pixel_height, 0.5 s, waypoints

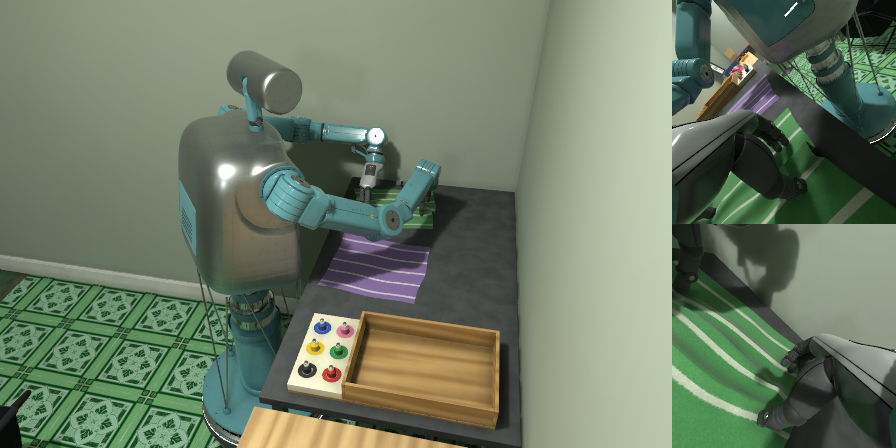R 262 1057 1576, 1 100 2, 25 -2 97, 71, tips 15 3 124, 21 90 125, 4 89 126. L 71 1057 1605, 0 100 -1, 24 1 97, 54, tips 15 -12 124, 21 -81 125, 4 -82 125. Base. Camera 1072, -2 58 81, 100 4 0

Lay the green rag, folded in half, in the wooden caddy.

R422206009500500500488t501511500i500493500m500496499 L366202009500500500491t500491500i500505500m500502500 B500500500
